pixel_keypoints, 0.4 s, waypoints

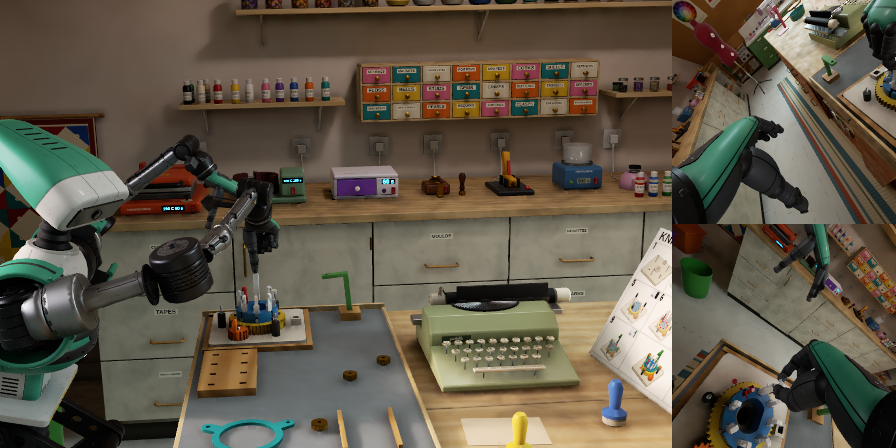R -182 94 1960, 2 97 26, -1 -26 97, 0, tips 16 36 124, 16 57 125, 6 45 63, -10 43 56, -22 42 51. L -263 -1 2188, 2 97 22, -100 4 -7, 96, tips 15 12 123, 21 -106 124, 4 -106 125, -13 -107 122, -28 -104 102. Base. Camera 701, -2 -97 -23

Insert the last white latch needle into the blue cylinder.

R417485499419563500420559500t502513496i503487495m500500500r500500500l500500500 L394428500 B500500500
